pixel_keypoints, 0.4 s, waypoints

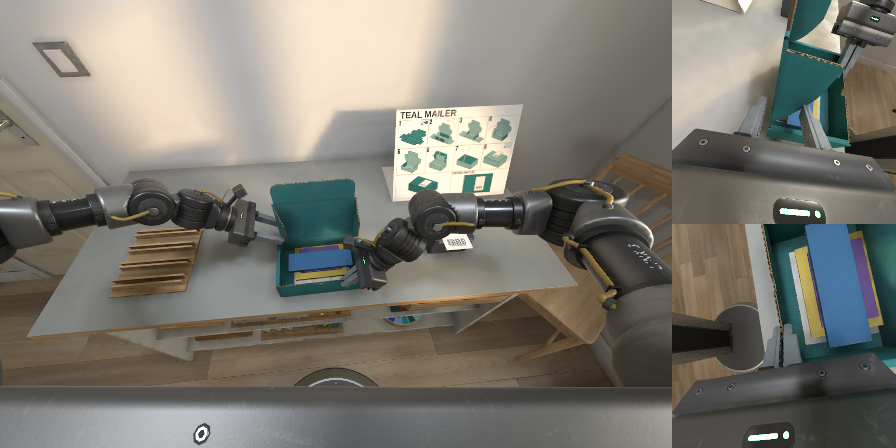R 27 150 646, -55 56 62, -12 -79 61, 3. L -155 21 664, 81 26 53, 14 79 -60, 46. Base. Head 0 53. Camera 664, 0 -61 -79

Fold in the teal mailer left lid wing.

R538553507510588510510580502 L405489499450520503449495495 B500500500
